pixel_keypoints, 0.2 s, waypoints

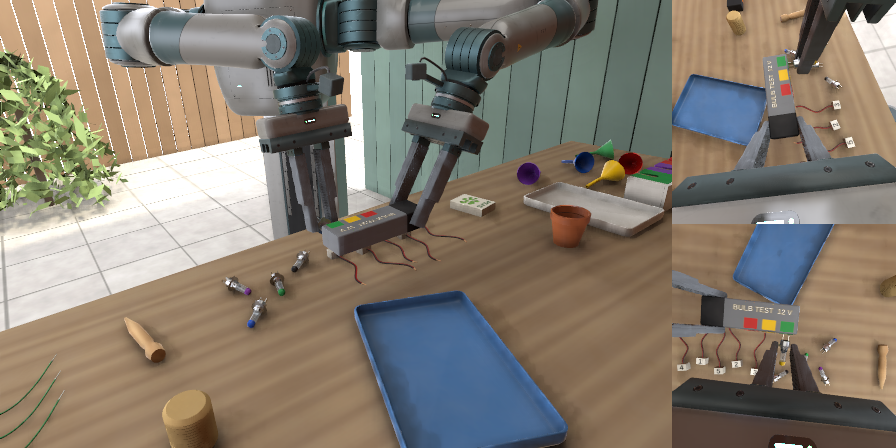R -22 -5 718, 17 95 26, -87 27 -41, 23. L 112 -17 732, -37 92 13, -52 -32 79, 48. Camera 416, -6 -91 -41

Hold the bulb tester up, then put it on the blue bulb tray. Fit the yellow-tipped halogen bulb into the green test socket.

R471377505490491495478496508 L599375501557473499579490509
